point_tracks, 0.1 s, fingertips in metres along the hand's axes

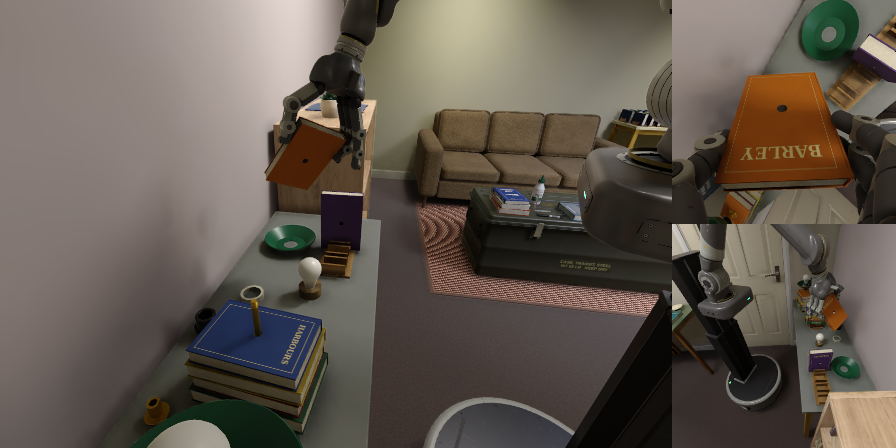R -44 -168 668, -38 88 30, 83 18 53, 104, tips 0 -65 176, 30 60 178, 0 62 178, -30 94 177. Base. Camera 510, 2 -89 -46
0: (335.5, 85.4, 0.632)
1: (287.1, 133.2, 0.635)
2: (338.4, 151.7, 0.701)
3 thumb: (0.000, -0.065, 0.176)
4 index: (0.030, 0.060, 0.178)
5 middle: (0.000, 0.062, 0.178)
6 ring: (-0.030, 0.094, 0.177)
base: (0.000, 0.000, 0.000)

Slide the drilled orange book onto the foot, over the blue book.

0: (336.3, 94.6, 0.585)
1: (283.8, 143.7, 0.594)
2: (328.1, 159.3, 0.666)
3 thumb: (0.000, -0.032, 0.174)
4 index: (0.030, 0.032, 0.176)
5 middle: (0.000, 0.033, 0.176)
